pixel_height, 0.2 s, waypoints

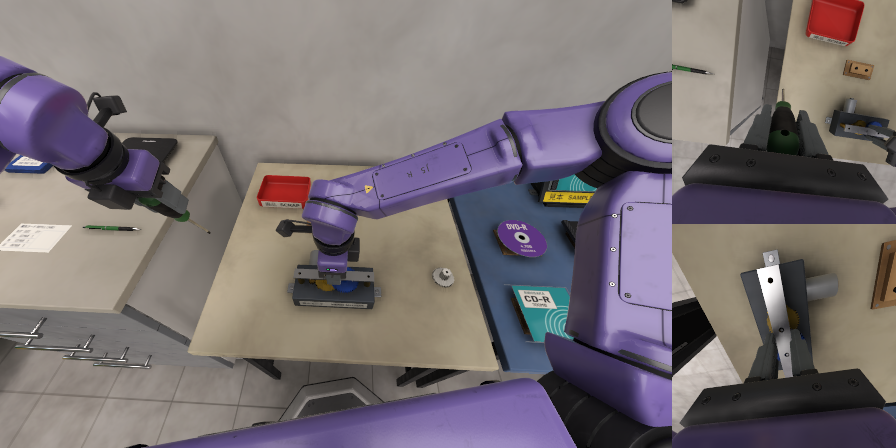R -4 483 245, 0 100 0, 5 0 100, 21. L -292 321 296, 2 95 31, 100 0 -5, 35. Base. Head -8 52. Camera 575, 0 79 62, 100 0 0

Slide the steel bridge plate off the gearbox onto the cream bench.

R333271100500500500479 L166202254500500500490 B500500500
